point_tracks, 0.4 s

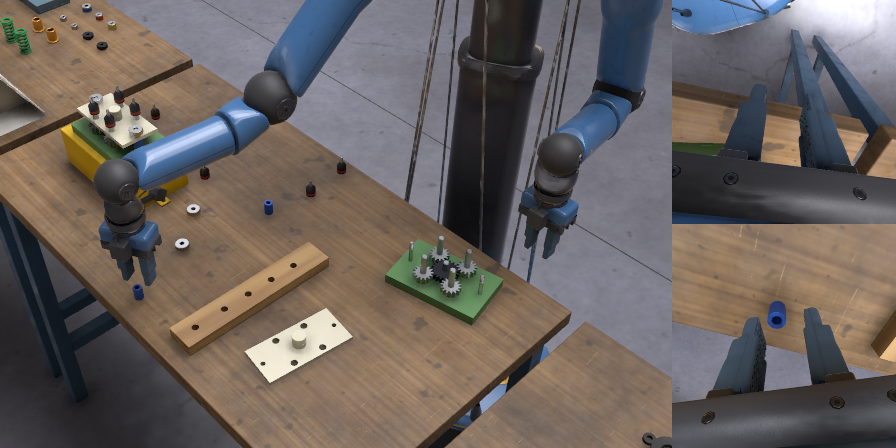R -363 92 1591, 1 73 68, 95 21 -24, 34. L 391 41 1654, 0 73 68, 72 48 -51, 30. Base. Camera 1215, 0 -73 -68
0: (126.7, 225.4, 1.509)
1: (124.9, 269.5, 1.597)
2: (151.2, 276.2, 1.584)
10: (549.5, 197.5, 1.571)
11: (550.0, 250.9, 1.641)
12: (528.0, 238.1, 1.666)
base: (0.000, 0.000, 0.000)

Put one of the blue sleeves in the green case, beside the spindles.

0: (122.8, 227.5, 1.511)
1: (120.9, 271.4, 1.600)
2: (147.1, 278.3, 1.587)
10: (549.7, 197.5, 1.571)
11: (550.3, 250.9, 1.641)
12: (528.2, 238.1, 1.666)
